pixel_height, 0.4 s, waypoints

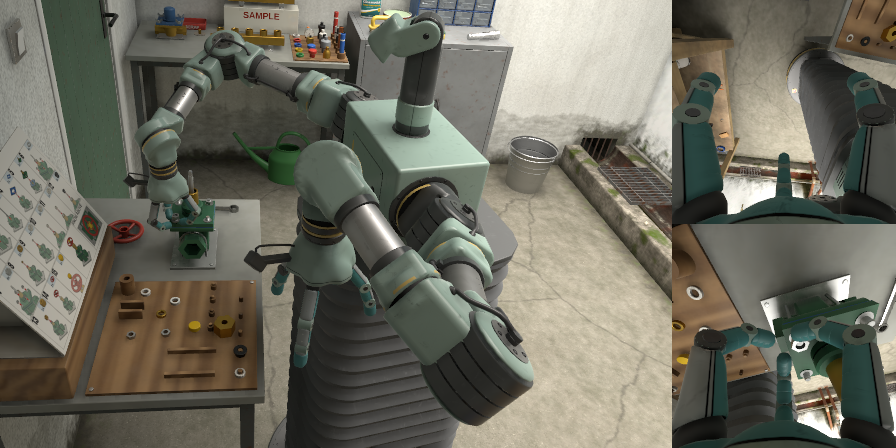R -315 854 1175, 7 99 10, 61 -12 78, 25, tips 0 -19 133, 22 4 133, -17 10 133. L 23 602 626, 0 100 0, -73 0 68, 142, tips 0 82 147, 71 -41 147, -71 -41 147. Base. Camera 967, 5 57 82, 100 -9 0

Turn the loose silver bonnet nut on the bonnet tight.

R174214113500501499497t500501499i493507500m500500500 L318315366500500500500 B500500501
